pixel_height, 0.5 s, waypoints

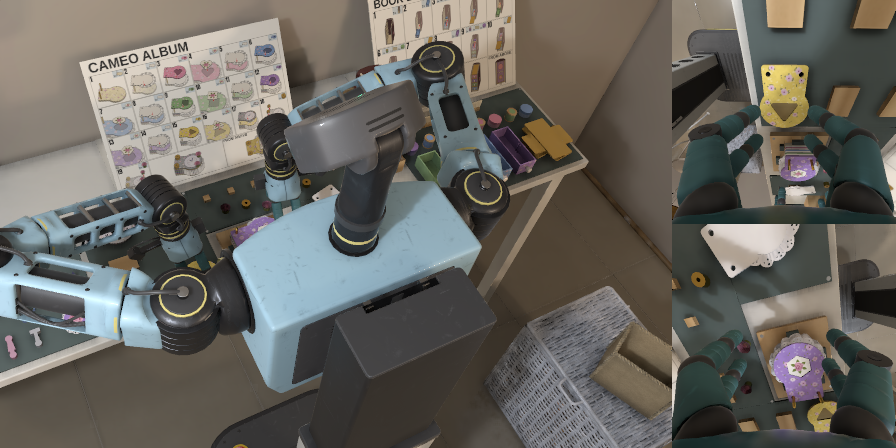R 29 1130 855, 10 100 2, 25 0 -97, 87, tips 19 -51 131, 19 52 131, -19 52 131, -19 -52 131. L -139 1135 717, 18 98 9, -46 0 89, 48, tips 19 32 131, 19 -32 131, -19 -32 131, -19 32 131. Base. Camera 1204, 10 80 59, 99 -12 0

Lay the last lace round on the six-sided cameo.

R316182072503594519463t500516500i500479500m500480500r500520500 L192262070500500500501t500500500i500500500m500500500r500500500 B500500500
